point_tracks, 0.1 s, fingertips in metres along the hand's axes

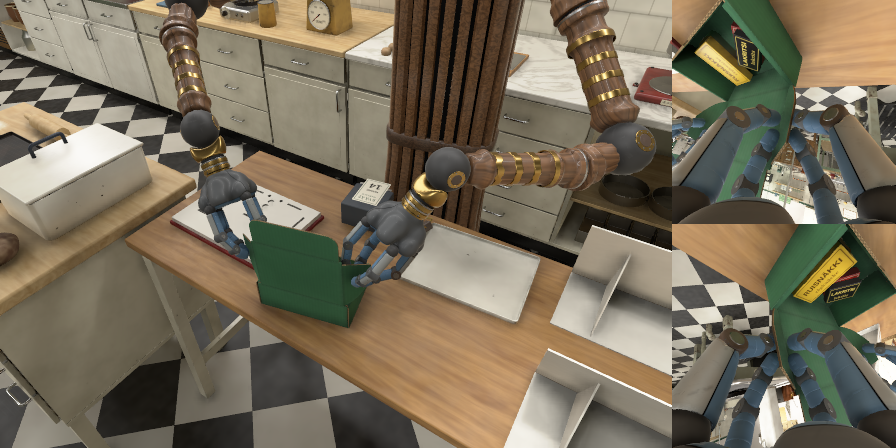R -194 54 1026, 36 93 10, 71 -20 -68, 21, tips 0 -20 179, 20 0 179, 0 20 179, -20 0 179. L 46 105 953, -57 73 38, 82 52 23, 21, tips 0 21 179, 20 0 179, 1 -20 179, -19 0 179. Base. Camera 863, -3 -76 -65
0: (228.0, 197.3, 1.013)
1: (243.5, 248.5, 1.040)
2: (254.1, 245.5, 1.012)
3 thumb: (0.000, -0.020, 0.179)
4 index: (0.020, 0.000, 0.179)
5 middle: (0.000, 0.020, 0.179)
6 ring: (-0.020, 0.000, 0.179)
10: (392.7, 231.7, 0.907)
11: (365.2, 278.0, 0.958)
12: (349.3, 268.2, 0.948)
13 thumb: (0.000, 0.021, 0.179)
14 index: (0.020, 0.000, 0.179)
15 middle: (0.001, -0.020, 0.179)
16 ring: (-0.019, 0.000, 0.179)
base: (0.000, 0.000, 0.000)

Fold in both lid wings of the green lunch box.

0: (234.7, 195.3, 1.017)
1: (247.5, 247.1, 1.042)
2: (255.8, 245.5, 1.012)
3 thumb: (0.000, -0.019, 0.178)
5 middle: (-0.002, 0.020, 0.179)
10: (388.3, 227.4, 0.918)
11: (362.7, 275.2, 0.965)
12: (347.4, 267.7, 0.951)
13 thumb: (0.000, 0.018, 0.178)
14 index: (0.019, 0.000, 0.179)
15 middle: (-0.003, -0.020, 0.179)
16 ring: (-0.020, 0.000, 0.179)
